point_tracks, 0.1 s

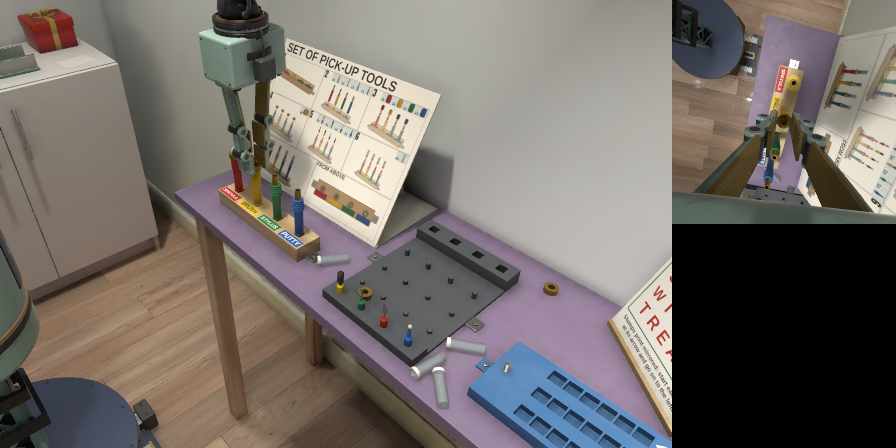R -154 -124 1019, -1 80 60, 67 -44 60, 24. Camera 637, 1 -80 -59
0: (247.4, 97.6, 0.947)
1: (244.2, 161.7, 1.006)
2: (261.8, 153.2, 1.032)

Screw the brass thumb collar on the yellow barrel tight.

0: (247.3, 97.6, 0.947)
1: (248.1, 158.6, 1.015)
2: (258.2, 156.2, 1.022)
